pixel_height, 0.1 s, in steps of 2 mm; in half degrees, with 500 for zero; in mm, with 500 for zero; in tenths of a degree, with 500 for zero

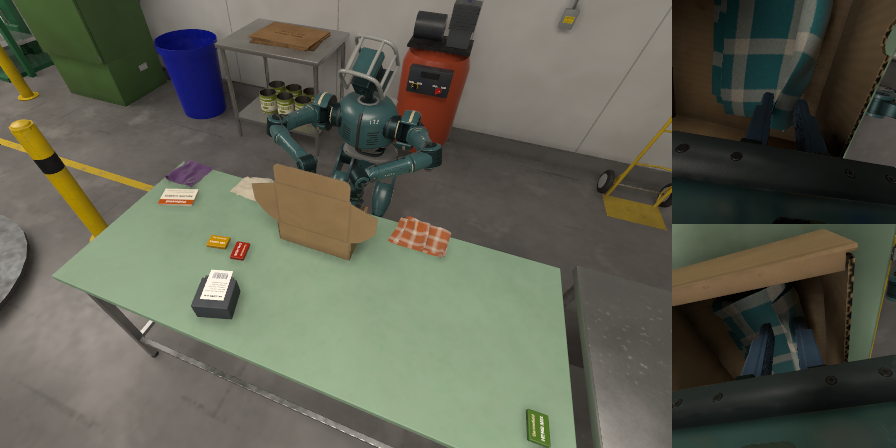R -80 978 985, 6 99 -14, 36 11 93, 24. L 60 982 933, -20 98 -3, 36 10 93, 24. Base. Camera 1857, 2 74 68, 100 -2 0

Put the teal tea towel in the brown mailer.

R310205444 L344216442 B500500500
